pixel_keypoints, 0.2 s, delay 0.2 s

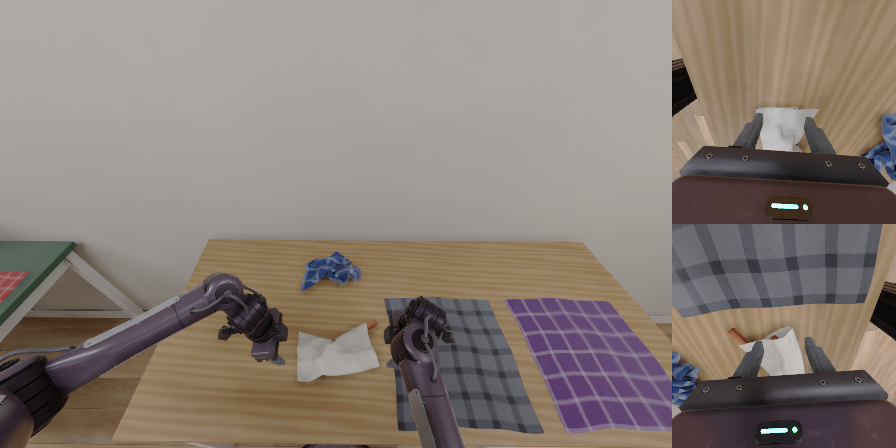R 145 338 676, -21 69 70, -3 71 -71, 59. L -147 334 681, 20 69 69, -3 -71 71, 59. Base. Head 0 45. Camera 1635, 0 -70 -71

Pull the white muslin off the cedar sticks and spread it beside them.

R562653526548660520545698531 L436652522449658517452697529 B500500500 E500500
